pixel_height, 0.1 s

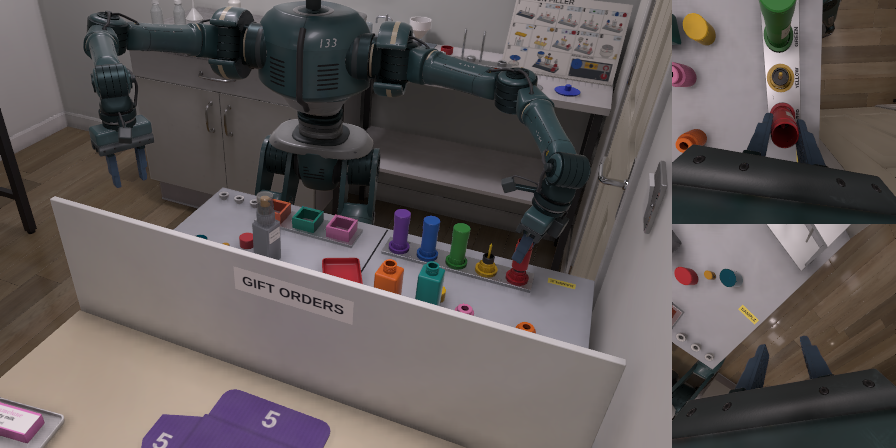R -414 624 1092, 0 100 0, -79 0 -61, 45. L 401 716 984, -16 98 13, 62 0 79, 31. Base. Camera 795, 1 56 83, 100 -3 0

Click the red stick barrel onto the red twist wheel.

R129176171 L521254071500500500490
